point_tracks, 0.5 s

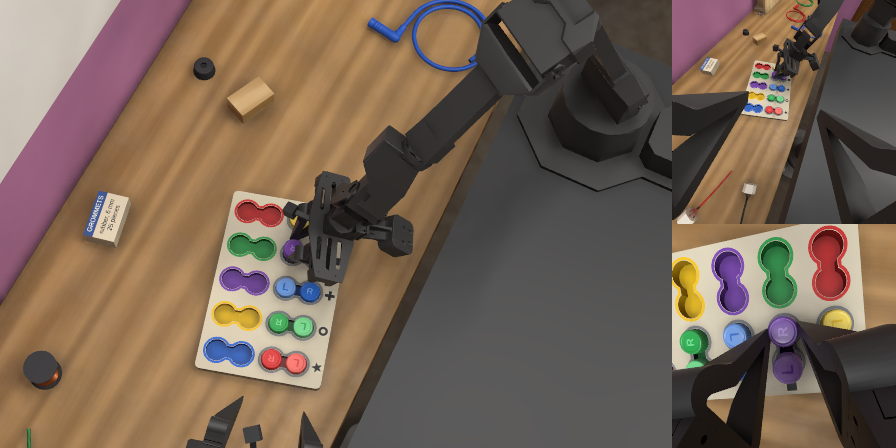R -53 32 1555, -45 30 84, 7 -93 36, 26. L -70 206 1197, 11 -52 85, 97 25 3, 66. Camera 2234, 3 -38 -93
0: (336.2, 220.3, 1.455)
1: (295.6, 261.8, 1.547)
2: (298.2, 230.5, 1.564)
10: (249.4, 497.9, 1.096)
11: (308.3, 425.9, 1.199)
12: (230.4, 406.0, 1.196)

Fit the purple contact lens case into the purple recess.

0: (336.8, 216.5, 1.442)
1: (296.0, 255.2, 1.536)
2: (298.3, 230.5, 1.550)
10: (249.4, 498.0, 1.096)
11: (308.3, 426.0, 1.199)
12: (230.4, 406.2, 1.197)
